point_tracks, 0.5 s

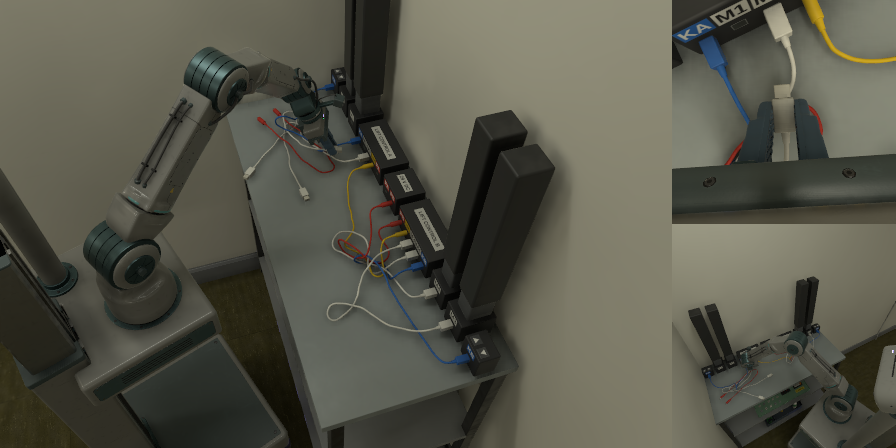R -10 -206 1577, 41 58 70, -4 78 -62, 17. Base. Camera 1168, 0 -62 -78
0: (311.3, 114.8, 1.493)
1: (331.4, 141.5, 1.589)
2: (330.8, 151.2, 1.566)
base: (0.000, 0.000, 0.000)

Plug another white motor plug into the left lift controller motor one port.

0: (323.9, 120.3, 1.504)
1: (340.8, 144.5, 1.605)
2: (343.0, 149.4, 1.593)
